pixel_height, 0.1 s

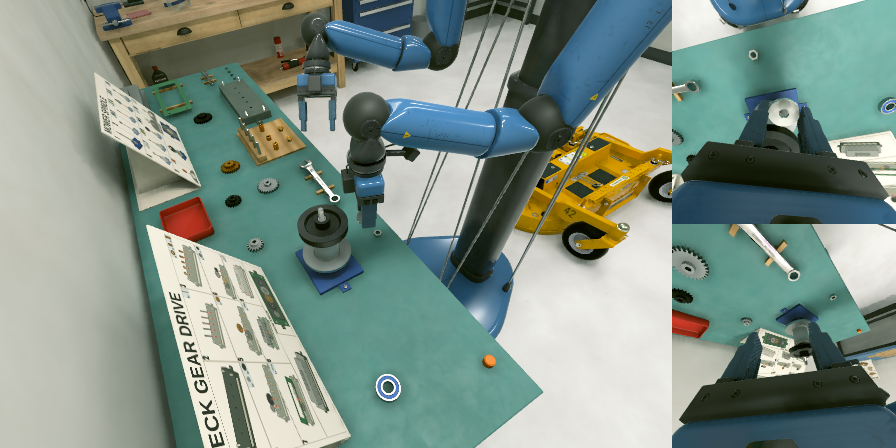R -79 459 749, -5 82 -57, 100 0 -8, 64. L 29 500 470, 0 100 0, 12 0 -99, 41. Base. Camera 673, -5 75 66, 100 7 0

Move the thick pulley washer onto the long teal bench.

R317126214 L378228118500500500490 B500500500
